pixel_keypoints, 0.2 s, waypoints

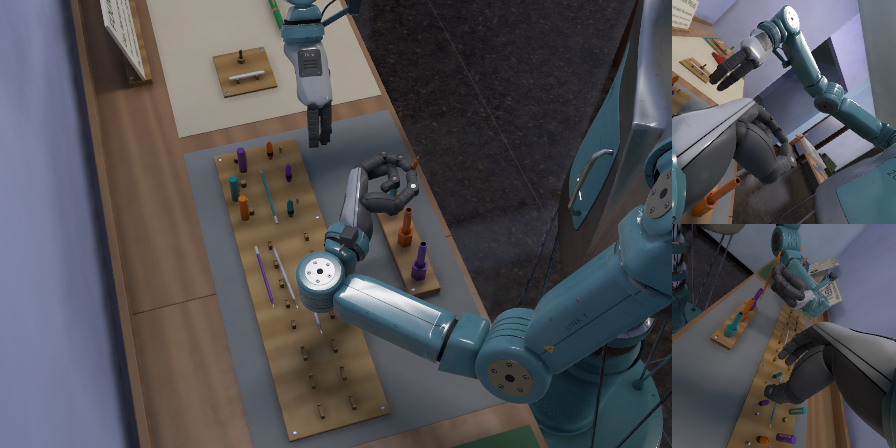R -28 -159 1271, 0 57 82, 11 81 -57, 45, tips 15 17 124, 21 77 125, 4 77 125. L 116 -80 1160, 92 -38 12, 38 75 -54, 0, tips 17 -38 107, 19 -54 107, 6 -44 67. Base. Camera 1097, 0 -57 -82

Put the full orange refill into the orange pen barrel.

R479269501479328501482373501t500500500i500500500m500500500 L506473508582423500575410500t500497498i500502499m500500500 B500500500
